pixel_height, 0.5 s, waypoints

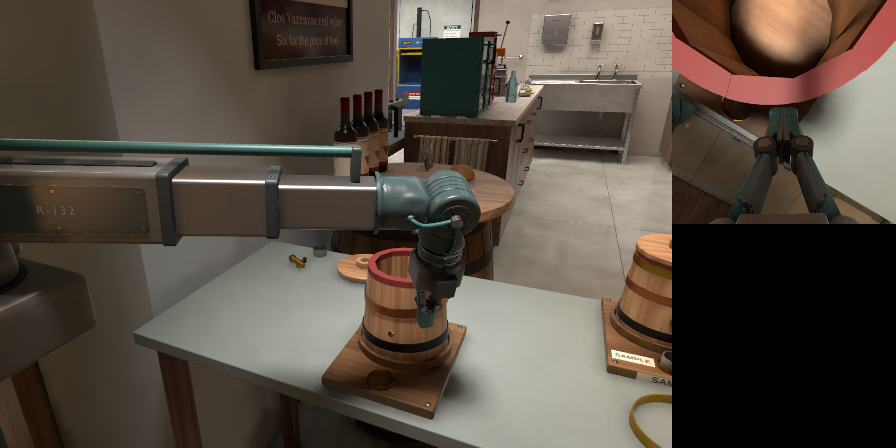R 138 421 658, -5 96 28, 99 0 16, 0. Base. Camera 557, -1 36 93, 100 2 0

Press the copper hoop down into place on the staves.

R461284159498379498500 B500500500
